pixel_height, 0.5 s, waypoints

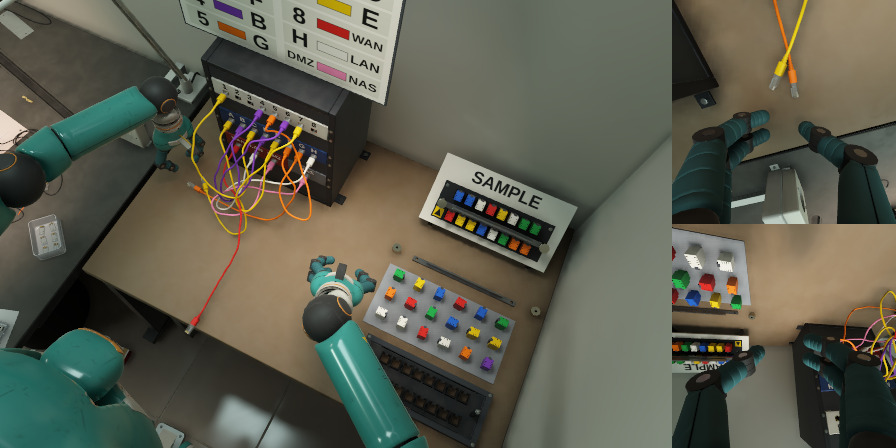R 47 974 370, 14 77 62, -97 -1 24, 42, tips 0 -30 146, 12 29 147, -12 29 147. L -318 1107 688, -1 100 0, -73 -1 -68, 31, tips 0 25 145, 12 -24 146, -12 -23 146. Base. Camera 1171, 3 90 43, 100 -3 0

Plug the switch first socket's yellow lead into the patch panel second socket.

R343270197500500500499t500500500i500500500m500500500 L190164047500491500491t500496500i500505500m500504500 B500500500
